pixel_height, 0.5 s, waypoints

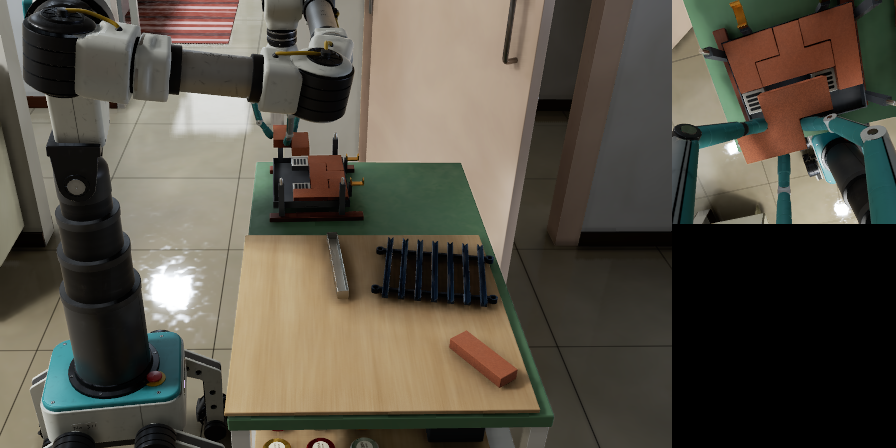R -97 717 1491, 0 100 0, -67 0 -74, 40, tips 0 -26 198, 23 13 199, -23 13 199. Camera 840, 1 53 85, 100 -2 0

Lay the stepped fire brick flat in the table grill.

R283147091501500499485t500518495i477484491m522484492
